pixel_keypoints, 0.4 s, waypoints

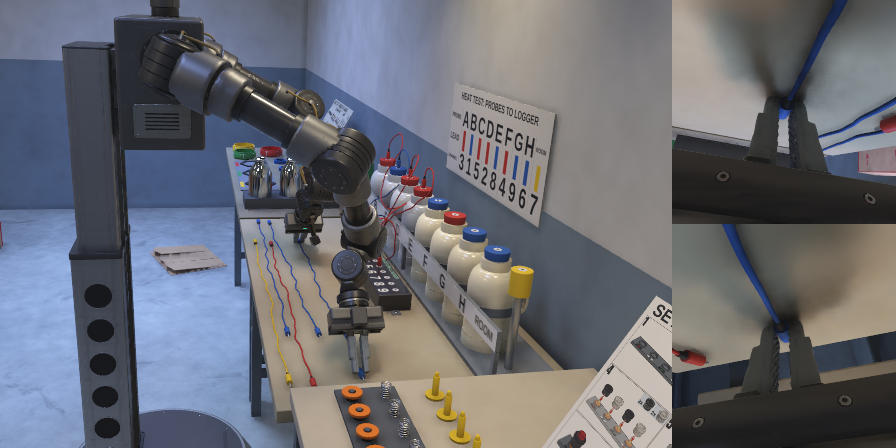R 49 290 1331, 9 92 -38, 98 -1 20, 10. L -116 46 2061, -19 51 84, -97 3 -24, 10. Base. Camera 1460, 5 -95 -31

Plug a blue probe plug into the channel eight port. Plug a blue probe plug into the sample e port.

R531546461533636486543634481 L485418492480466481486464481 B500500500
